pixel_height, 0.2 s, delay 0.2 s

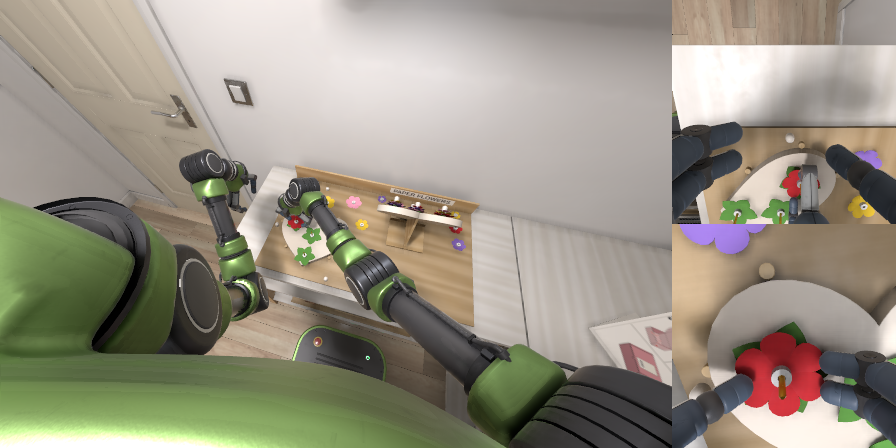R -154 771 469, 4 100 0, 94 -4 -33, 45, tips 0 -30 129, 12 33 133, -12 33 132. L -307 640 479, 0 100 0, 36 0 93, 61, tips 0 40 139, 12 -39 140, -12 -39 140. Base. Camera 811, 0 86 51, 100 0 0

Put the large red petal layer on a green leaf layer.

R296221043500500500498t500501500i500499500m500498500 L247199171t500500500i500500500m500500500 B500500500
